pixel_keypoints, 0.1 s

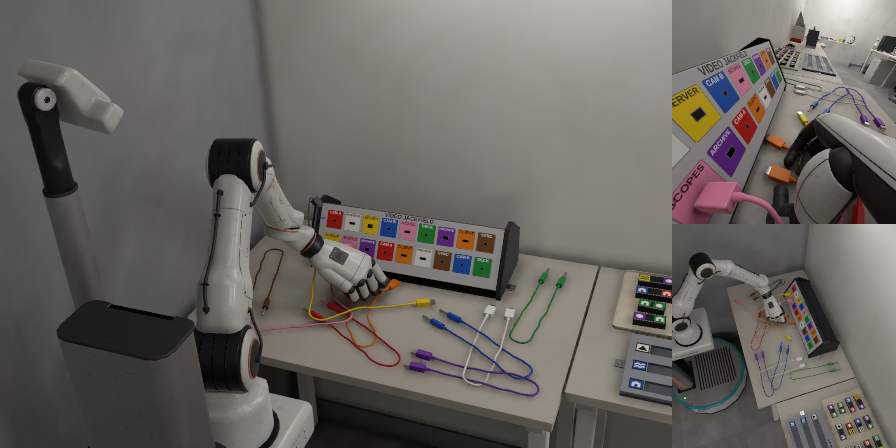R 72 162 2087, 28 59 76, 86 20 -47, 17, tips 24 40 154, 24 94 157, 9 61 105, -14 57 94, -31 55 84. Base. Camera 1178, -7 -87 -50

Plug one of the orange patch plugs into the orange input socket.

R515554500522591499533595501t501505501i501495500m500501500r500500500l501500500 B500500500
